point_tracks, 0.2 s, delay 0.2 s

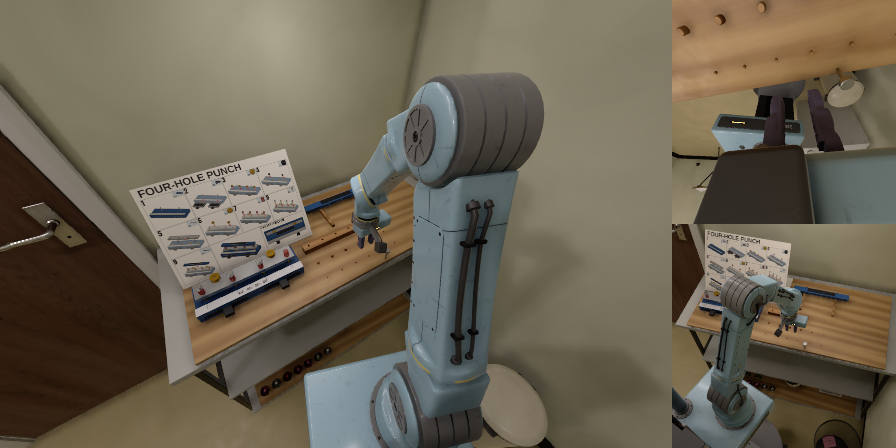R 78 57 696, -1 72 70, 85 -36 38, 24. Head -12 45. Camera 642, 0 -71 -71
0: (365.7, 211.6, 0.612)
1: (355.4, 245.5, 0.688)
2: (367.7, 239.5, 0.705)
head: (-0.203, 0.785)

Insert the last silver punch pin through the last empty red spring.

0: (391.2, 212.5, 0.630)
1: (378.7, 245.1, 0.707)
2: (390.1, 239.2, 0.723)
head: (-0.202, 0.786)
